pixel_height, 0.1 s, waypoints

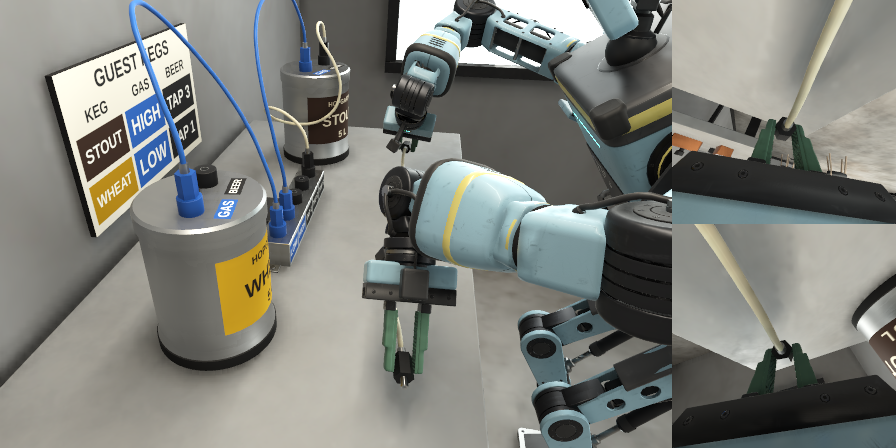R 175 468 1161, 7 78 63, -97 -11 24, 24. L 86 466 449, -8 78 -62, 100 9 -2, 24. Base. Camera 546, 0 51 86, 100 -1 0

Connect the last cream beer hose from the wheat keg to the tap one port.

R404131118491511511476 L396325130511490508476 B500500500
